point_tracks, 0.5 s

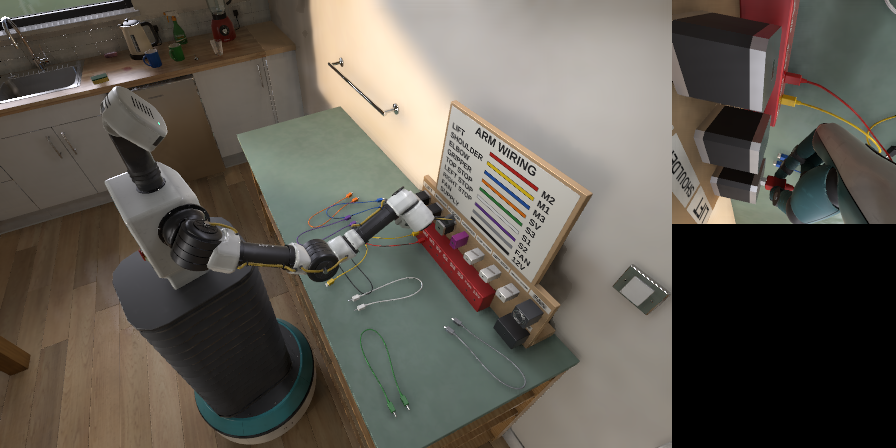R 262 -66 1261, 7 -65 76, -6 76 65, 1, tips 15 35 123, 17 56 126, 6 45 63, -10 43 56, -22 41 51. Base. Camera 1039, -6 -69 -72
0: (413.0, 226.6, 1.170)
1: (410.3, 201.8, 1.255)
2: (409.2, 206.5, 1.268)
3: (0.015, 0.035, 0.123)
4: (0.017, 0.056, 0.126)
5: (0.006, 0.045, 0.063)
6: (-0.010, 0.043, 0.056)
7: (-0.022, 0.041, 0.051)
base: (0.000, 0.000, 0.000)

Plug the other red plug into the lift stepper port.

0: (415.4, 224.2, 1.171)
1: (412.8, 199.7, 1.255)
2: (411.7, 204.2, 1.268)
3: (0.022, 0.063, 0.111)
4: (0.023, 0.025, 0.109)
6: (-0.011, 0.043, 0.056)
7: (-0.021, 0.041, 0.052)
